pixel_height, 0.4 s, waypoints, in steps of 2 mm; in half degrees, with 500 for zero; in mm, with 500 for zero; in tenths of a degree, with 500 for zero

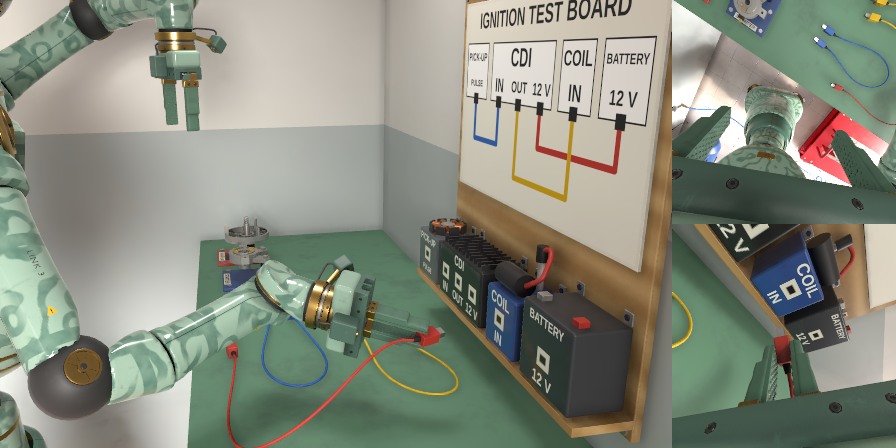R 109 368 776, 95 19 -24, 13 -96 -25, 15. L -276 114 1119, 0 100 0, 51 0 -86, 110. Base. Camera 1291, 0 26 96, 100 1 0

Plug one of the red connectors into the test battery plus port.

R471341468469537489485 L181120588 B500500500
